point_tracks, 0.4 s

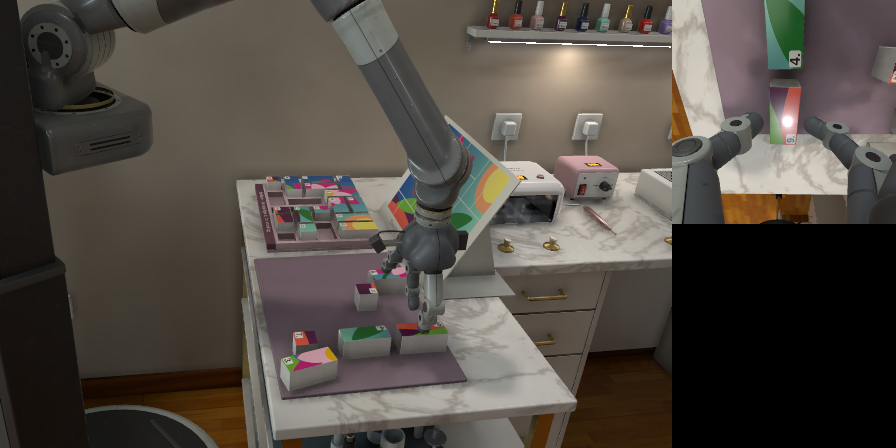R 146 150 1132, -6 89 45, -16 -45 88, 43, tips 0 -34 176, 30 125 157, 0 32 178, -30 124 157. Base. Camera 717, 6 -89 -44
0: (426.9, 248.6, 1.078)
1: (423.6, 318.8, 1.104)
2: (413.6, 298.5, 1.159)
3: (0.000, -0.034, 0.176)
4: (0.030, 0.125, 0.157)
5: (0.000, 0.032, 0.178)
6: (-0.030, 0.124, 0.157)
base: (0.000, 0.000, 0.000)

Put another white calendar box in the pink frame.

0: (425.3, 265.5, 1.092)
1: (422.2, 334.3, 1.119)
2: (412.2, 313.5, 1.174)
4: (0.030, 0.125, 0.156)
